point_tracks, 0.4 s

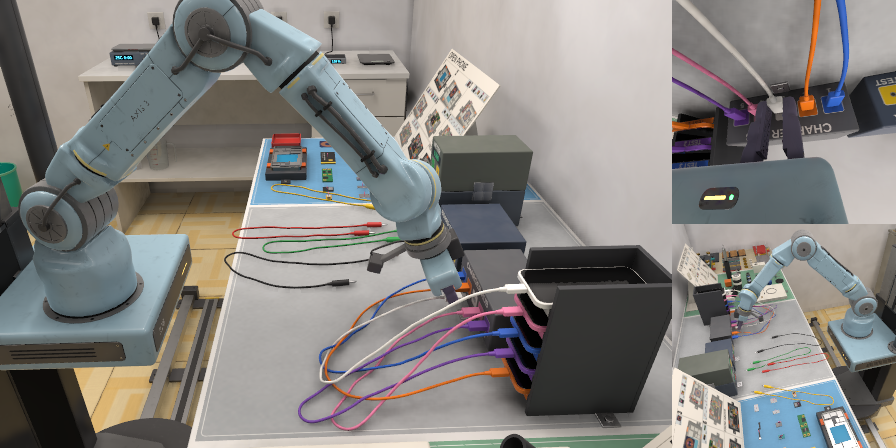R 179 103 812, 42 79 45, -4 -48 87, 14. Base. Camera 532, 0 -87 -48
0: (421.8, 229.0, 0.757)
1: (450.2, 294.5, 0.797)
2: (445.1, 281.7, 0.827)
base: (0.000, 0.000, 0.000)

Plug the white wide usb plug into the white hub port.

0: (429.0, 232.2, 0.761)
1: (455.7, 294.5, 0.807)
2: (452.6, 287.0, 0.824)
